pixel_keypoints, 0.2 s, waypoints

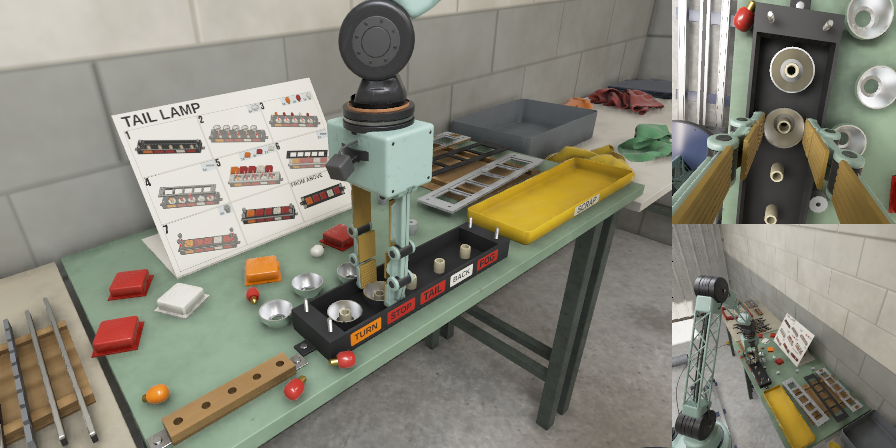R 66 83 688, 5 88 46, -61 -34 72, 49. Base. Camera 444, -5 -88 -46

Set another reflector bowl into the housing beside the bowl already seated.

R542473499560596497527566502 B500500500
